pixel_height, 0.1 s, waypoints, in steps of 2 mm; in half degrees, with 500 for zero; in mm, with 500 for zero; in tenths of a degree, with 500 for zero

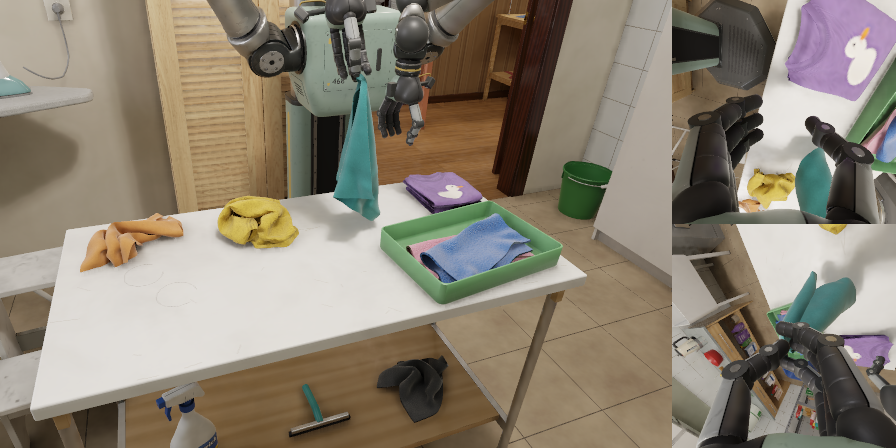R 43 214 929, 19 88 -44, -7 46 88, 0, tips 0 -3 142, 23 0 144, 0 14 149, -23 0 143. L 173 415 1140, -1 100 0, 57 1 -82, 48, tips 0 34 145, 23 -33 147, 0 -32 146, -23 -32 147. Base. Camera 1374, 2 51 86, 100 -3 0

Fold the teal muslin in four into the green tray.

R357062586503520490500t500507497i500501500m500486495r500500500 L400133479500500500499t500501500i500500500m500500500r500500500 B500500501
